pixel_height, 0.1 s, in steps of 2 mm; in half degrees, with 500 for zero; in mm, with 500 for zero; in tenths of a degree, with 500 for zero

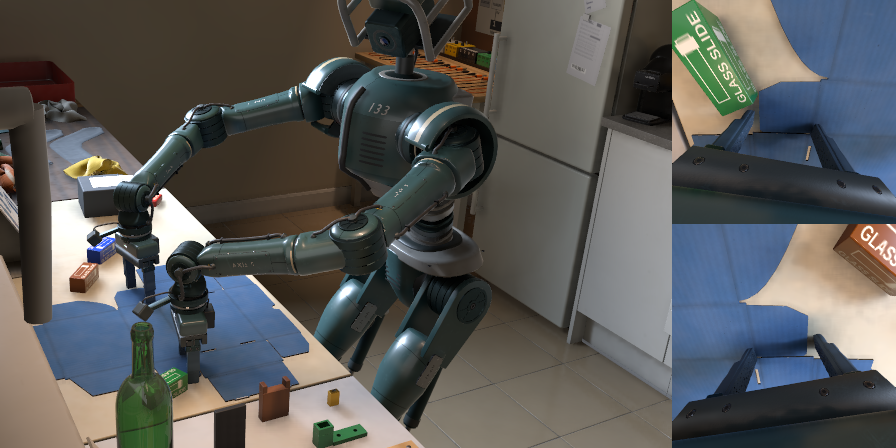R -366 827 1580, 6 100 -2, -62 5 78, 80. L -218 827 1305, -1 100 6, -33 -6 94, 80. Base. Camera 1602, 2 38 92, 100 -6 0

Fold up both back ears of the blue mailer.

R140290387499500499500 L187361387501500500500 B500500500
